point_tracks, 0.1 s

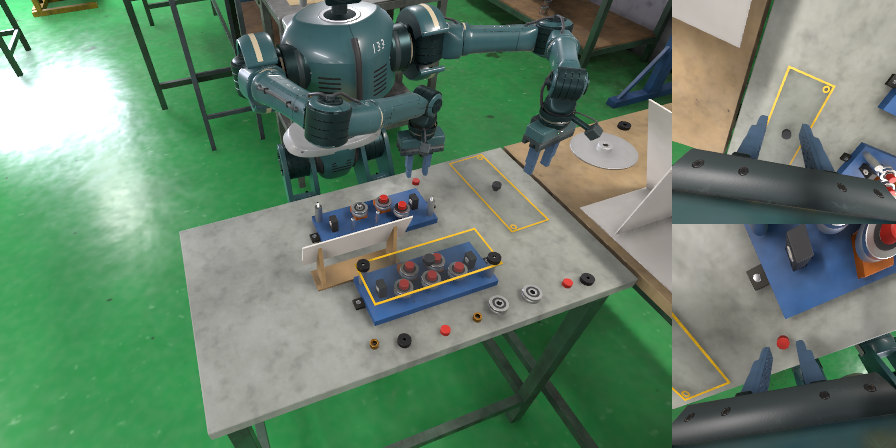R 216 -141 1172, 3 70 72, -99 14 -9, 34. L 477 -141 1037, 4 69 73, -87 39 -32, 45. Base. Camera 1656, -3 -69 -72
0: (420.6, 132.2, 1.086)
1: (425.5, 168.9, 1.174)
2: (406.0, 171.4, 1.169)
10: (552.7, 120.1, 0.950)
11: (526.6, 168.3, 1.027)
12: (546.3, 158.9, 1.048)
base: (0.000, 0.000, 0.000)

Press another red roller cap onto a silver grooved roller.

0: (420.4, 132.5, 1.086)
1: (425.4, 169.1, 1.174)
2: (405.9, 171.7, 1.170)
10: (552.7, 120.1, 0.950)
11: (526.5, 168.3, 1.027)
12: (546.3, 158.9, 1.048)
